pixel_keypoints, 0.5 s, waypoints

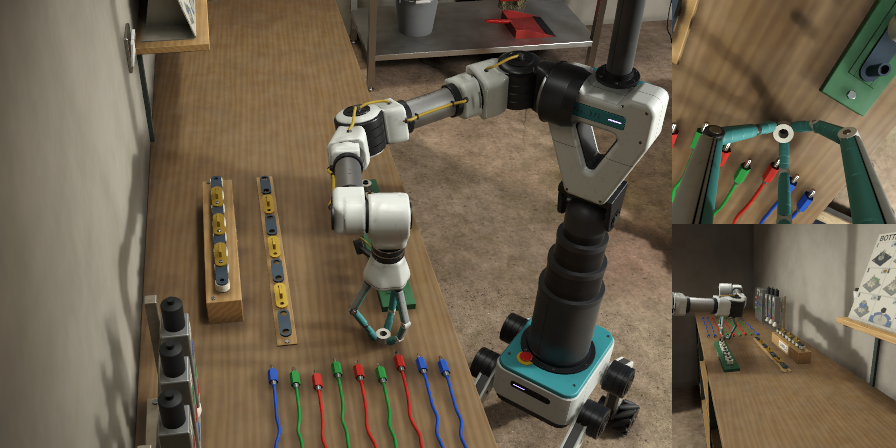R 93 215 1634, 0 79 61, 99 -9 11, 22, tips 0 -18 199, 15 9 199, -15 9 199. Base. Camera 1185, 0 -79 -61

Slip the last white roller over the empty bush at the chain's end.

R559533514550603514563602513t500509497i486492495m513492495 B500500500
